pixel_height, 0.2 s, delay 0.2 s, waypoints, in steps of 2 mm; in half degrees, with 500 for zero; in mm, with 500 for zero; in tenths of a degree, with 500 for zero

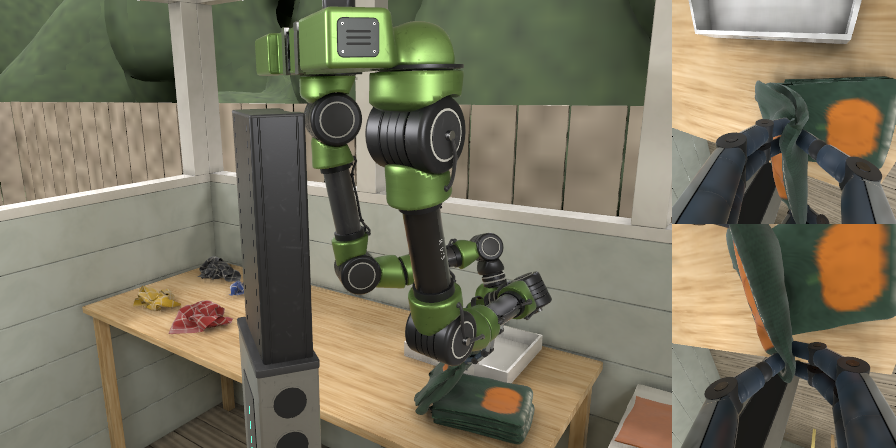R 304 656 1249, -32 94 12, 76 33 -56, 2, tips 0 -6 144, 12 13 145, -12 13 146. L 360 658 1371, -31 94 12, 74 32 -59, 4, tips 0 19 143, 12 -1 146, -12 -3 146. Base. Camera 1659, -1 25 97, 100 2 0

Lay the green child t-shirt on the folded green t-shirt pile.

R470357497500500499498t500519489i500485494m500482492 L480336496500500499496t500481492i500516491m500516491 B500500500
